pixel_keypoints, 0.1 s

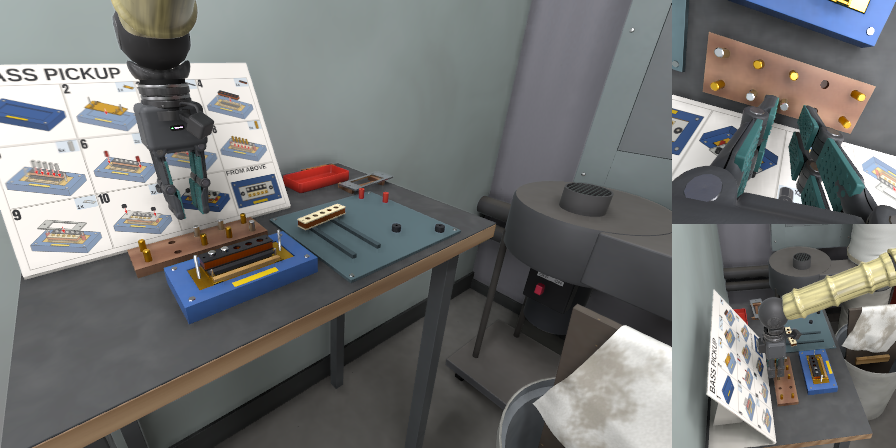R -234 -36 541, 0 90 44, -80 27 -54, 24. Camera 274, 1 -90 -44

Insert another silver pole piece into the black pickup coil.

R336355513365465512337474513
